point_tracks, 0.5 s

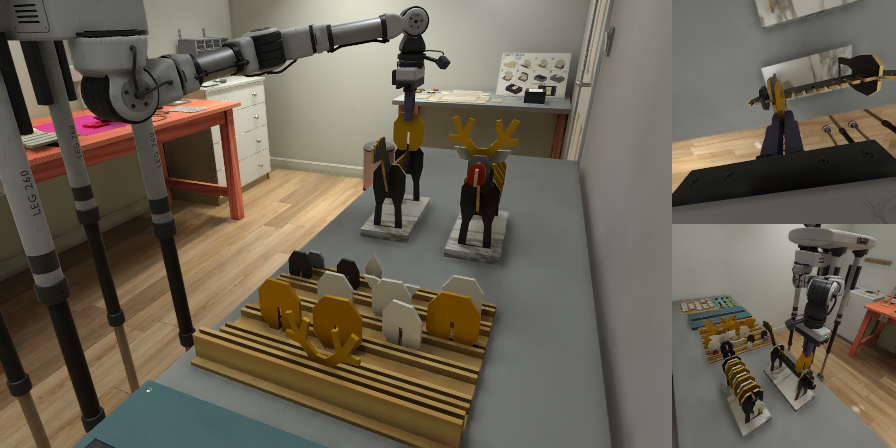R 190 -282 1174, 2 91 40, -38 38 -84, 4. Base. Camera 493, -2 -91 -41
0: (410.2, 65.9, 1.126)
1: (409.2, 113.8, 1.184)
2: (407.0, 115.5, 1.164)
base: (0.000, 0.000, 0.000)

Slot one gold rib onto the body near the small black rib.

0: (409.9, 80.6, 1.141)
1: (408.5, 127.3, 1.198)
2: (406.6, 128.9, 1.181)
